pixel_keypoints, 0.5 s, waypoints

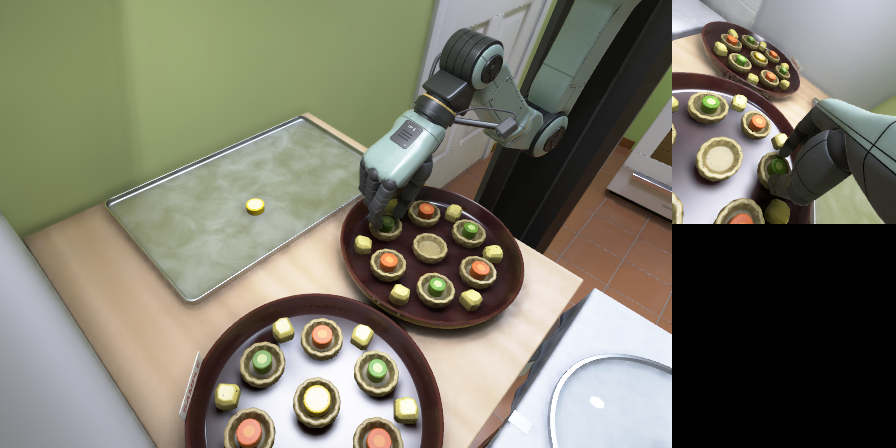R 88 -14 671, -10 71 69, -78 38 -50, 16, tips 19 32 149, 20 82 151, 8 53 80, -13 50 72. Base. Camera 511, 7 -70 -71

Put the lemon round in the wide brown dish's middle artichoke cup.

R537358465534450471515462467t500497500i500501499m500500508r500498507 B500500500
